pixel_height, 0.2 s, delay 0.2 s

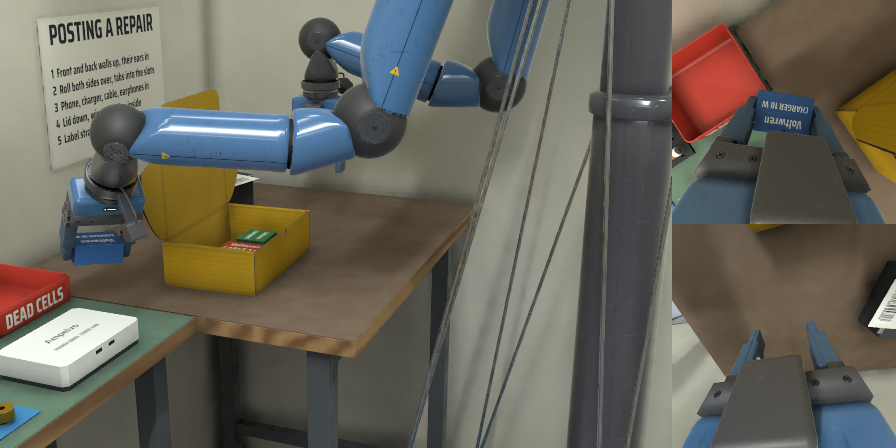R -29 370 1582, 0 100 0, -95 0 32, 62. L -348 404 1214, -33 83 46, 89 10 45, 73. Base. Camera 492, 0 29 96, 100 0 0

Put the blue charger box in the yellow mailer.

R320163122 L149242101498522498497 B500500500
